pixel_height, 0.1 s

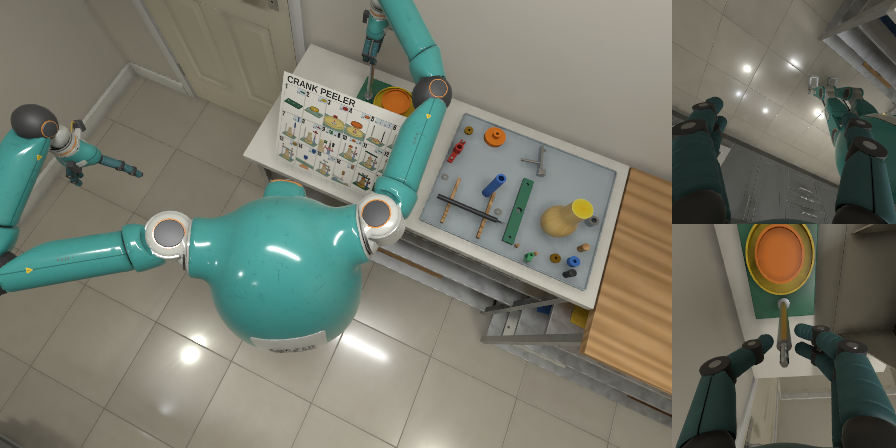R 116 904 823, -1 100 0, -44 0 -90, 23, tips 0 -20 146, 12 19 147, -12 20 146. L -579 854 398, 0 100 0, 100 0 9, 126, tips 0 75 145, 12 -74 147, -12 -74 147. Base. Camera 1131, 0 95 30, 100 0 0

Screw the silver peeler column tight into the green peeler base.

R373052229501449500499t500500500i500500500m500500500 L106175278 B500500500
